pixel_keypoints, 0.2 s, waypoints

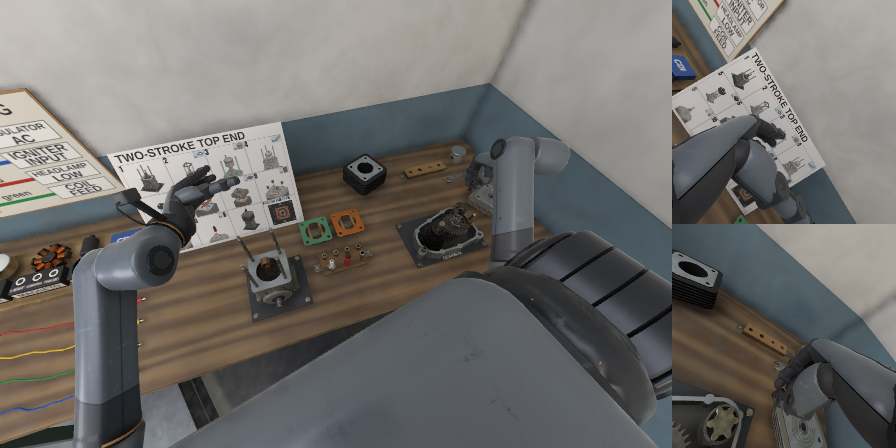R 403 -118 747, 1 55 83, -10 -83 55, 1, tips 16 37 123, 24 56 125, 6 53 124, -14 43 56. L -240 -94 521, 63 -58 51, 74 24 -63, 96, tips 17 13 122, 29 -106 123, 6 -107 125, -18 -107 121. Base. Camera 678, 0 -55 -83

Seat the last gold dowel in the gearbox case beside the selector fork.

R663406467641456474639451467t503517494i499488495m500494497r500500500 L326479500 B500500500
